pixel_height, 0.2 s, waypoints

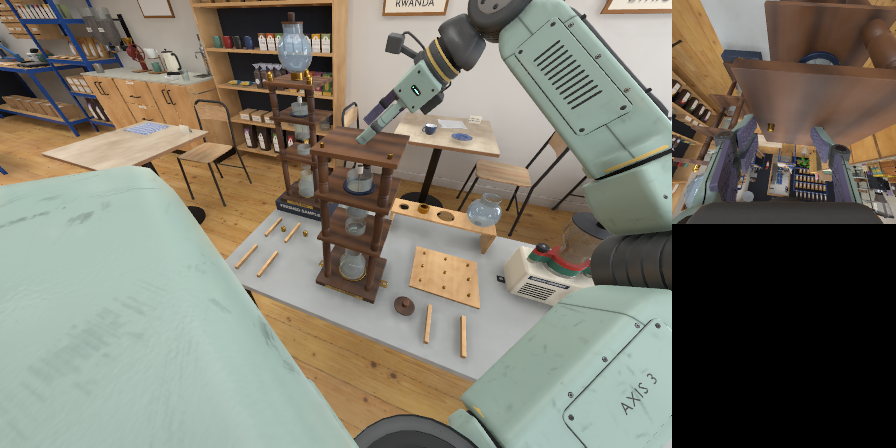R 71 164 479, -58 75 32, -38 10 -92, 67. Base. Head 48 42. Camera 615, 0 67 75, 100 0 0

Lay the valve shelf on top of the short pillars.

R369129450500500500490 B500500500 E499500
